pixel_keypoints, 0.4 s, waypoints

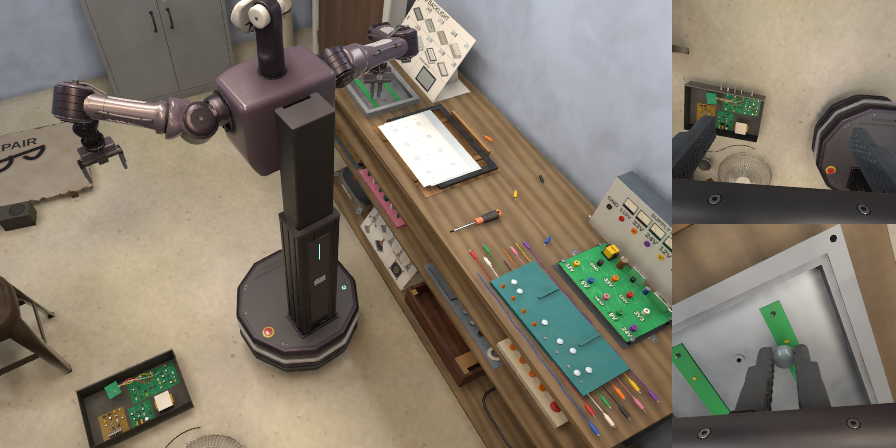R 164 -540 2224, -2 62 78, -100 6 -8, 17. L -774 -176 1808, -2 62 78, 82 -44 37, 110. Base. Camera 2223, 2 -62 -78

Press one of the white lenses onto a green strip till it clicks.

R540276509540312508535313509 L260382500290410500253433500 B500500500
